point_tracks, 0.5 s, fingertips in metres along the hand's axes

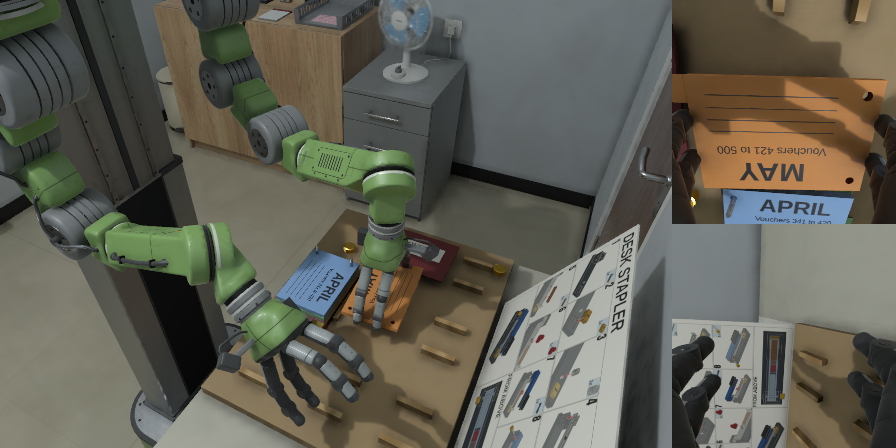R -10 230 660, 65 76 -4, -54 50 68, 114, tips 18 -65 147, 18 65 147, -18 65 147, -18 -65 146. L 87 123 915, 2 76 65, -40 60 -69, 126, tips 18 79 143, 18 -80 143, -18 -80 143, -18 79 143. Base. Camera 1619, -3 -76 -64
0: (269.3, 326.2, 0.665)
1: (355.8, 380.8, 0.614)
2: (302.9, 407.0, 0.706)
3 thumb: (0.018, -0.065, 0.147)
4 index: (0.018, 0.065, 0.147)
5 middle: (-0.018, 0.065, 0.147)
6 ring: (-0.018, -0.065, 0.146)
10: (384.4, 241.3, 0.837)
11: (367.7, 318.1, 0.864)
12: (394.5, 263.4, 0.965)
13 thumb: (0.018, 0.079, 0.143)
14 index: (0.018, -0.080, 0.143)
15 middle: (-0.018, -0.080, 0.143)
16 ring: (-0.018, 0.079, 0.143)
base: (0.000, 0.000, 0.000)

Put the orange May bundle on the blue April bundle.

0: (269.3, 326.2, 0.665)
1: (355.8, 380.8, 0.614)
2: (302.8, 407.0, 0.706)
3 thumb: (0.018, -0.066, 0.147)
4 index: (0.018, 0.064, 0.147)
6 ring: (-0.018, -0.066, 0.146)
10: (371.5, 227.7, 0.829)
11: (378.2, 307.8, 0.851)
12: (363.1, 250.3, 0.962)
13 thumb: (0.018, 0.068, 0.147)
14 index: (0.018, -0.058, 0.150)
15 middle: (-0.018, -0.059, 0.149)
16 ring: (-0.018, 0.056, 0.150)
